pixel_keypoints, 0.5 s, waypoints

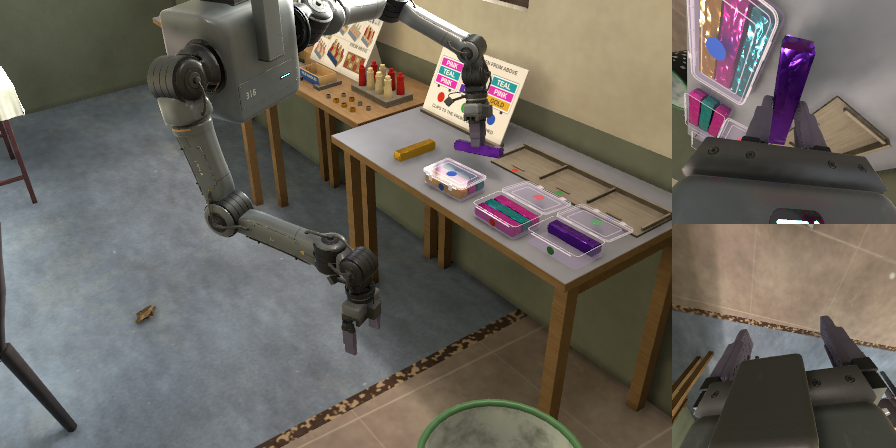R 65 269 1625, 7 84 54, -56 48 -67, 94. L 444 -255 2112, 10 96 25, 57 -26 78, 31. Base. Camera 1857, -6 -84 -54

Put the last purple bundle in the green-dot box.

L638316512641374503640374504 B500500500
